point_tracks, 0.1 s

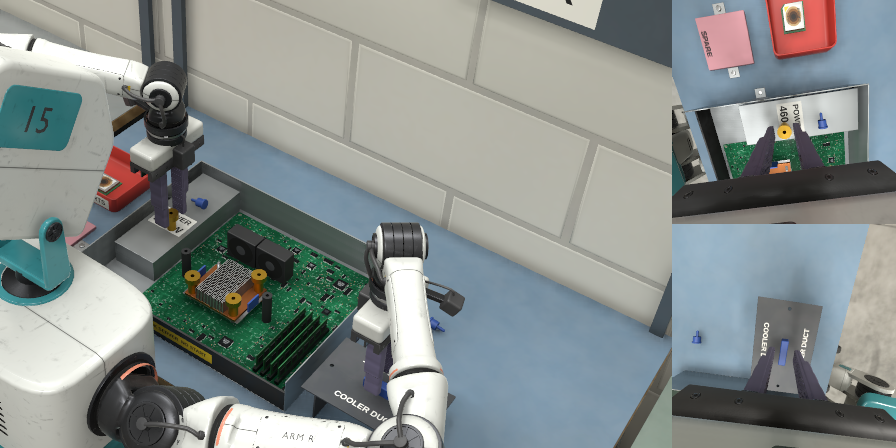R 66 222 1544, -7 75 66, -56 52 -65, 35. L -281 -20 1794, -7 74 67, 56 -53 64, 33. Base. Camera 1265, 7 -75 -66
0: (388.4, 318.3, 1.464)
1: (389.9, 363.4, 1.561)
2: (370.3, 386.3, 1.526)
10: (166.9, 155.8, 1.714)
11: (180.0, 203.1, 1.811)
12: (159.3, 219.4, 1.777)
base: (0.000, 0.000, 0.000)

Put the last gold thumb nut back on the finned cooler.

0: (388.5, 318.5, 1.464)
1: (390.0, 363.5, 1.561)
2: (370.3, 386.5, 1.526)
10: (166.9, 155.8, 1.714)
11: (173.6, 208.2, 1.801)
12: (165.8, 214.3, 1.788)
